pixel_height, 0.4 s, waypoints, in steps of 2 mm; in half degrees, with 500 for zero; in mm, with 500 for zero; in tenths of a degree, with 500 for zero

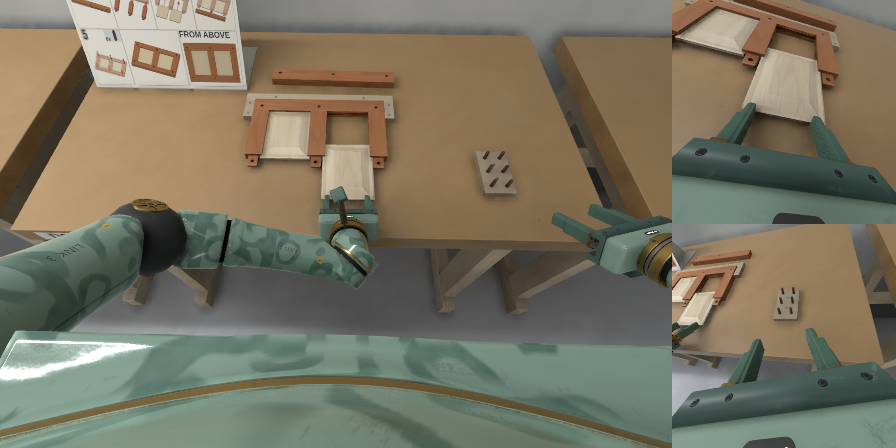R 406 463 259, -19 58 79, 97 0 23, 60. L 24 589 368, 1 50 87, 100 0 -1, 76. Base. Camera 1469, 0 88 47, 100 0 0

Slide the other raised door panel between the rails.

R578215503 L346183440499501500500 B500500500
